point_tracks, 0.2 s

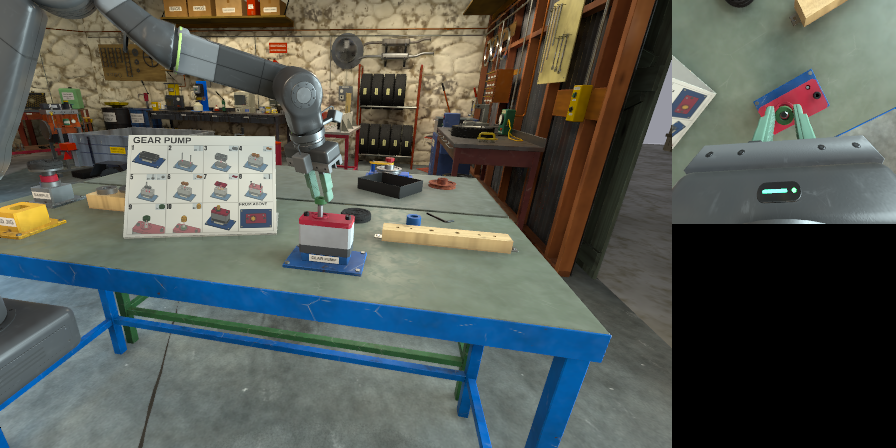R -32 -67 744, 17 78 60, 82 23 -53, 26. Base. Camera 367, 2 -93 -36
0: (309.0, 142.9, 0.672)
1: (312.5, 191.0, 0.756)
2: (329.1, 194.9, 0.732)
base: (0.000, 0.000, 0.000)

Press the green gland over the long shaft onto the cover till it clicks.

0: (308.7, 147.4, 0.675)
1: (314.0, 195.4, 0.756)
2: (326.8, 198.4, 0.737)
